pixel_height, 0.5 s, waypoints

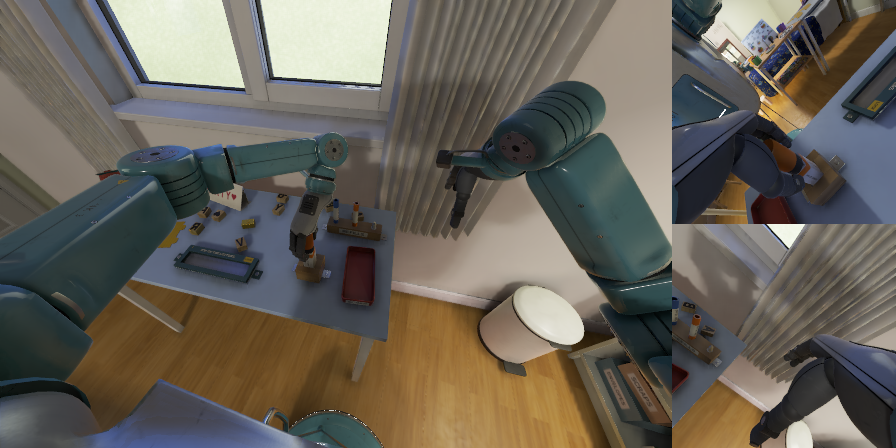R 238 300 345, 0 100 0, 29 0 96, 96, tips 15 -12 123, 21 106 124, 4 106 125. L -68 427 333, 0 100 0, 34 0 94, 43, tips 15 -18 124, 24 -76 125, 6 -76 125. Base. Camera 547, 0 73 69, 100 0 0

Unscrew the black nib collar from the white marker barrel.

R452201247500500500500 L306244120500529500500t500500500i500500499m501501500 B500500500
